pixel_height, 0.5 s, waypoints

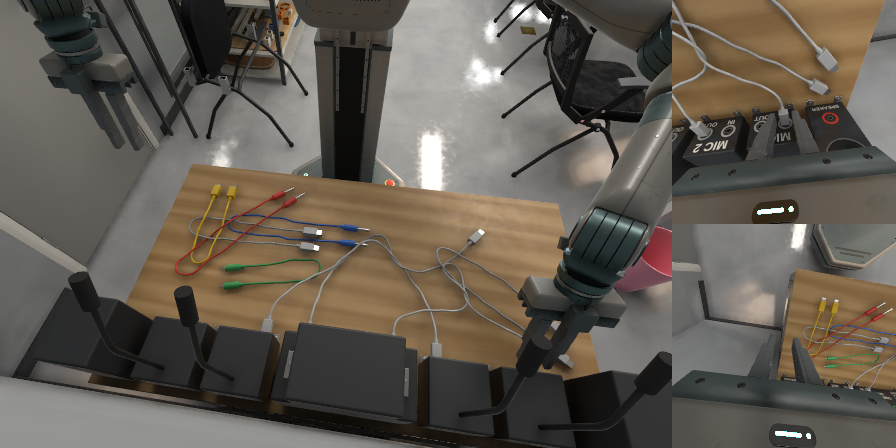R -421 489 495, -2 99 -17, 99 0 -13, 30. L 354 634 109, -6 90 -43, 99 0 -14, 30. Base. Camera 693, 0 85 52, 100 0 0

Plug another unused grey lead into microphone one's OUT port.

R127140205500500500500 L548330097502445500500 B500499500
